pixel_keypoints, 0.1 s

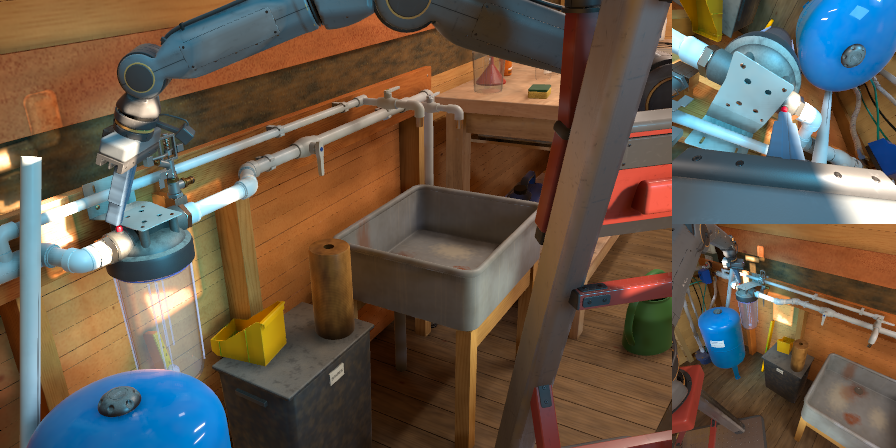R -392 -13 1123, -33 84 43, -19 39 -90, 0. Camera 1372, -6 -92 -39

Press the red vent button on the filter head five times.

R293402502283486504277494499
